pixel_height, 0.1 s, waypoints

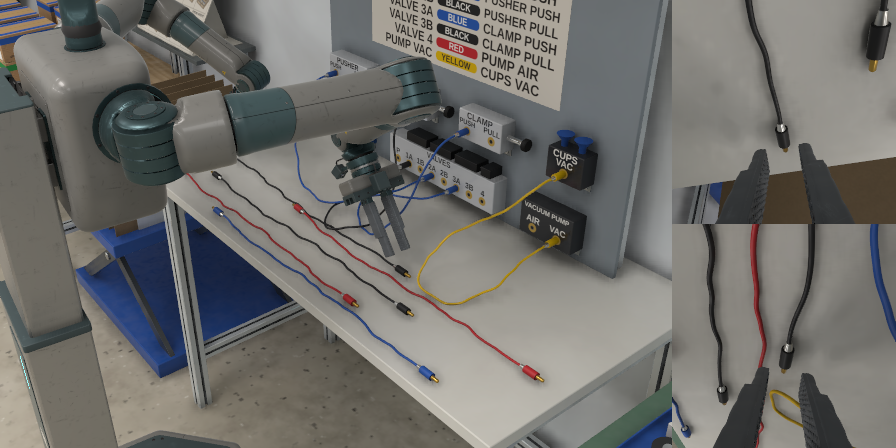R 95 922 1442, 34 82 -46, 81 0 59, 30. L -315 920 2010, -34 82 47, -81 0 -59, 30. Base. Camera 979, -2 51 86, 100 3 0

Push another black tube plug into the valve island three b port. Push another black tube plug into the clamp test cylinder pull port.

R395249052499499500500 L229139052500500500500 B500499500
